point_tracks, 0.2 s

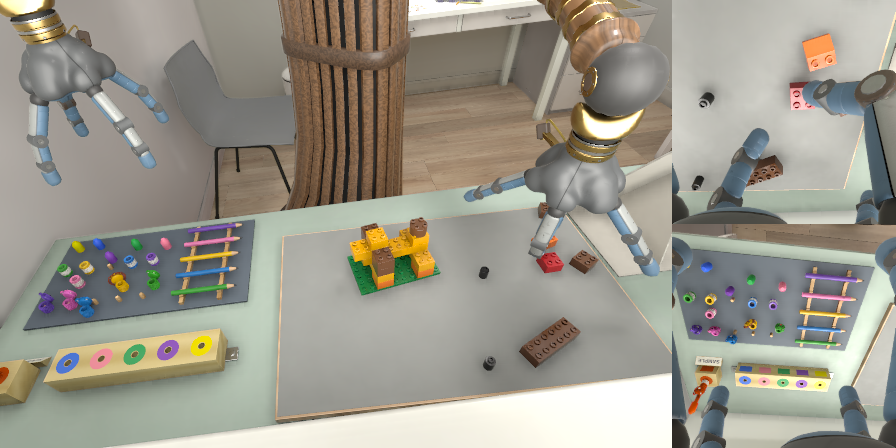R -408 -147 656, 9 70 71, 82 35 -45, 195, tips 0 -110 179, 109 0 179, 0 109 179, -109 0 179. L 372 19 637, 10 67 73, 64 -61 47, 54, tips 0 37 179, 146 0 158, 0 -36 179, -146 0 157. Base. Camera 595, -9 -70 -71
0: (70.3, 76.6, 0.571)
1: (80.2, 128.1, 0.704)
2: (145.3, 157.9, 0.608)
3: (0.000, -0.110, 0.179)
4: (0.109, 0.000, 0.179)
5: (0.000, 0.109, 0.179)
6: (-0.109, 0.000, 0.179)
10: (571.3, 182.1, 0.550)
11: (553.4, 220.9, 0.655)
12: (538.0, 246.9, 0.620)
13: (0.000, 0.037, 0.179)
14: (0.146, 0.000, 0.158)
15: (0.000, -0.036, 0.179)
16: (-0.146, 0.000, 0.157)
base: (0.000, 0.000, 0.000)

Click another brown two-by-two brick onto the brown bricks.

0: (70.2, 76.7, 0.571)
1: (80.2, 128.2, 0.704)
2: (145.2, 157.9, 0.608)
10: (602.0, 189.9, 0.552)
11: (577.5, 226.2, 0.659)
12: (567.5, 254.2, 0.622)
13: (0.000, 0.038, 0.178)
14: (0.145, 0.000, 0.158)
16: (-0.146, 0.000, 0.158)
